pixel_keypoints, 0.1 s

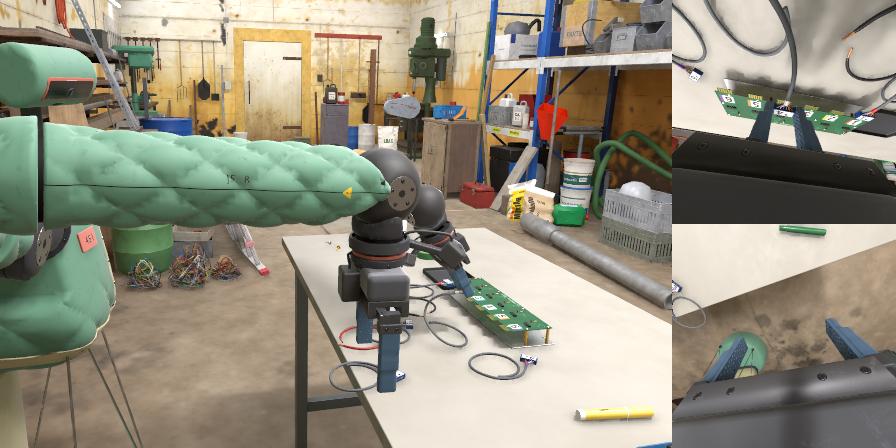R 47 160 676, -2 97 25, 16 25 -96, 110. L 273 136 1185, 47 83 31, -20 -25 95, 29. Camera 507, 2 -97 -25

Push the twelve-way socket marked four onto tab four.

R541555500 L606546509627610497631616521
